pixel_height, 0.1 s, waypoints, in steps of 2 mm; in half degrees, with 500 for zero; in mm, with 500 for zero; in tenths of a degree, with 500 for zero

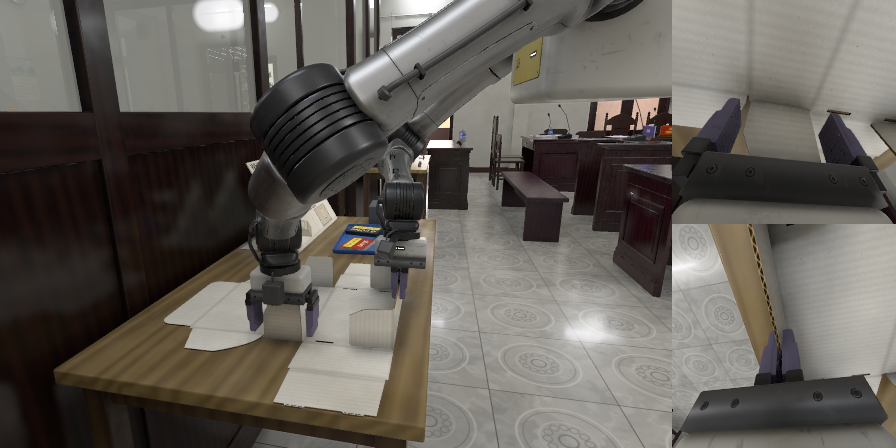R 114 331 738, -5 99 -16, -97 -1 23, 3. L -102 356 665, 0 100 0, 97 0 -23, 94. Base. Camera 1172, -1 26 97, 100 3 0

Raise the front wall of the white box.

R399291419499501500497 L293321410500501499499 B500500500
